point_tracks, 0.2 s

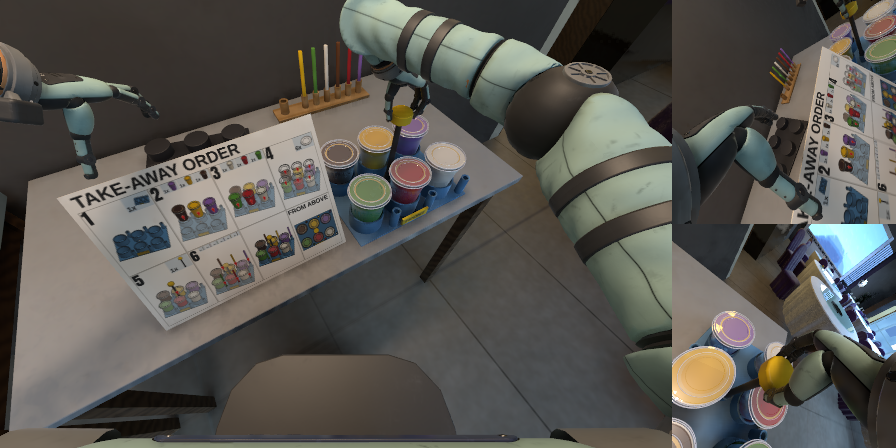R 139 -232 574, 0 56 83, 97 -21 14, 40, tips 9 11 104, 21 63 105, 6 65 105. L -293 -112 384, 0 55 83, -24 81 -53, 81, tips 13 24 95, 18 -102 96, 3 -103 97. Base. Head 0 52. Camera 583, 0 -55 -83
0: (415.0, 50.6, 0.474)
1: (387.5, 114.5, 0.570)
2: (414.3, 110.2, 0.578)
3: (0.009, 0.011, 0.104)
4: (0.021, 0.063, 0.105)
5: (0.006, 0.065, 0.105)
10: (51.4, 50.6, 0.284)
11: (100.7, 168.0, 0.357)
12: (147.6, 120.9, 0.411)
13: (0.013, 0.024, 0.095)
14: (0.018, -0.102, 0.096)
15: (0.003, -0.103, 0.097)
base: (0.000, 0.000, 0.000)
head: (0.000, 0.900)

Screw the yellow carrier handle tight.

0: (414.7, 50.8, 0.474)
1: (387.0, 114.7, 0.570)
2: (414.3, 110.5, 0.578)
3: (0.008, 0.010, 0.104)
4: (0.021, 0.064, 0.105)
5: (0.006, 0.066, 0.105)
10: (51.1, 50.8, 0.284)
11: (100.3, 168.1, 0.357)
12: (147.3, 121.0, 0.411)
